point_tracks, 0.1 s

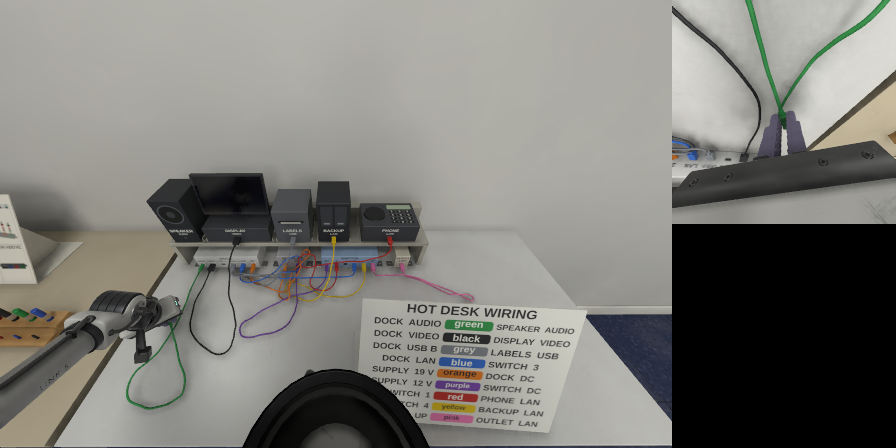R -464 267 621, -21 46 86, -83 38 -41, 9. Base. Head 0 43. Camera 670, 0 -73 -68
0: (145.6, 314.4, 0.518)
1: (173.7, 316.3, 0.627)
2: (161.9, 322.1, 0.615)
base: (0.000, 0.000, 0.000)
head: (-0.001, 0.751)

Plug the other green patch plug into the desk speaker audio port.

0: (134.4, 295.1, 0.498)
1: (165.8, 300.9, 0.607)
2: (157.3, 304.1, 0.600)
